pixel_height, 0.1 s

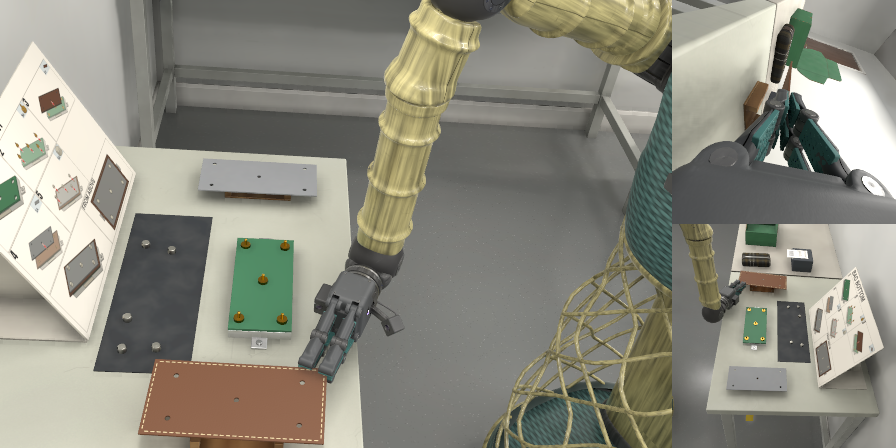R 50 853 737, -37 8 -93, -3 -100 -7, 3. Base. Camera 918, 5 63 77, 100 -9 0

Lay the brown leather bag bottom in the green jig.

R317358067499514501497 B500500500
